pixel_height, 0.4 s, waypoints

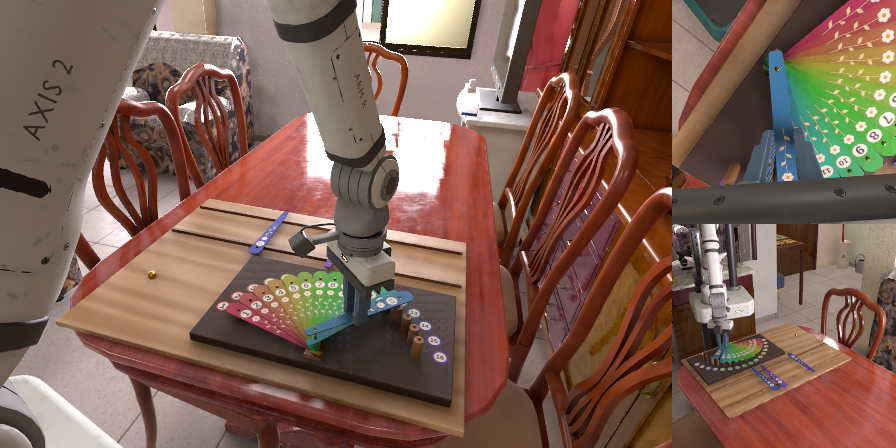R 44 429 466, 0 100 0, -48 0 88, 19. Base. Camera 513, 2 51 86, 100 -3 0

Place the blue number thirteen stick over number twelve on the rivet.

R354316070500500500496 B500500500
